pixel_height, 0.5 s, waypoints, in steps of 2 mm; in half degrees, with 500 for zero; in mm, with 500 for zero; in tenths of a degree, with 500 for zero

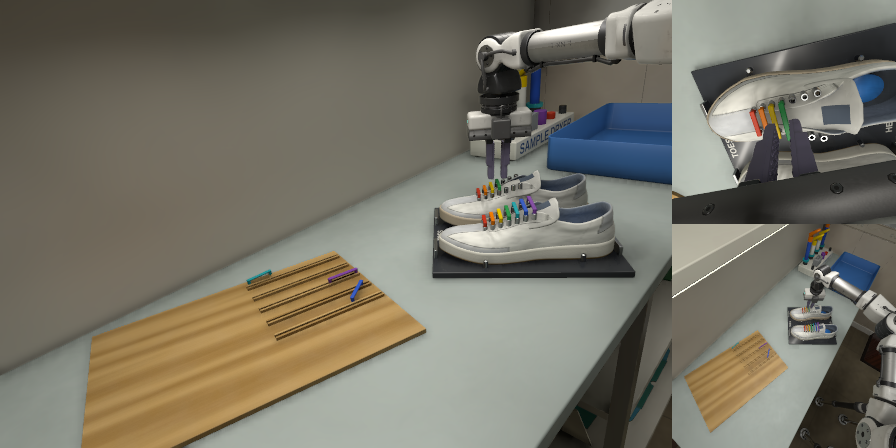R 285 296 821, -1 100 0, 98 1 -20, 13. Base. Camera 1212, -6 40 91, 99 14 0

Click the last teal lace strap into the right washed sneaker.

R452168472500508500506 B500500500
